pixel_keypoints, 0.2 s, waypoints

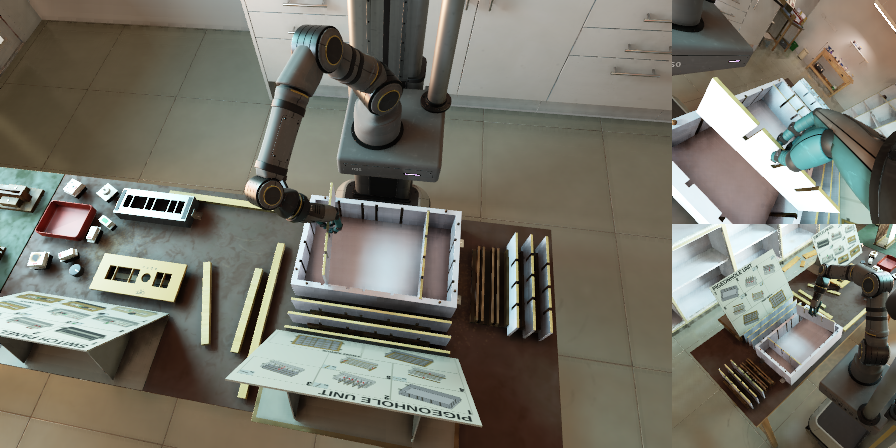R -19 4 1041, 11 42 90, 99 -1 -12, 0, tips 12 33 104, 18 46 105, 1 45 105. Base. Camera 1079, -8 -47 -88

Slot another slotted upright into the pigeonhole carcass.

R484468506487503505495503505t503533481i497478487m504486492
